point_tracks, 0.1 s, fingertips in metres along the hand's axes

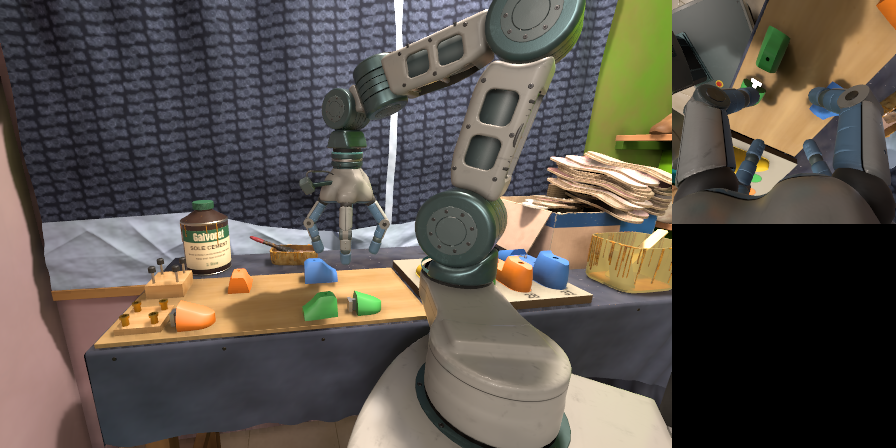R 21 44 629, 0 96 28, 6 -28 96, 91, tips 0 -55 157, 55 0 158, 0 55 157, -55 0 158. Base. Camera 324, 1 -97 -25
0: (345.8, 186.5, 0.596)
1: (344.7, 254.9, 0.576)
2: (346.0, 235.9, 0.683)
3 thumb: (0.000, -0.055, 0.157)
4 index: (0.055, 0.000, 0.158)
5 middle: (0.000, 0.055, 0.157)
6 ring: (-0.055, 0.000, 0.158)
base: (0.000, 0.000, 0.000)

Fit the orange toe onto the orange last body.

0: (319.0, 187.8, 0.576)
1: (313.0, 258.6, 0.556)
2: (325.2, 239.0, 0.662)
3 thumb: (0.000, -0.055, 0.158)
